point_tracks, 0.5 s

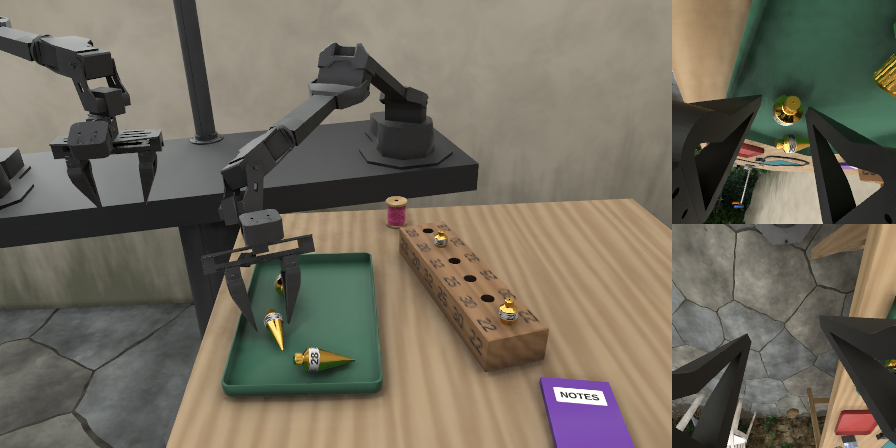R -333 -38 817, 3 90 43, 98 -10 15, 66. L -88 129 715, 20 98 -4, 95 -19 27, 43. Camera 458, -5 -89 -45
0: (104.1, 122.7, 0.766)
1: (91.4, 201.4, 0.811)
2: (149.3, 196.3, 0.823)
10: (253.0, 231.4, 0.720)
11: (292.8, 312.5, 0.723)
12: (247.6, 323.3, 0.706)

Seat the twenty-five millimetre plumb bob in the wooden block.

0: (104.0, 122.8, 0.766)
1: (91.3, 201.5, 0.811)
2: (149.2, 196.3, 0.824)
10: (253.0, 231.6, 0.719)
11: (282.4, 315.3, 0.718)
12: (258.1, 321.1, 0.709)
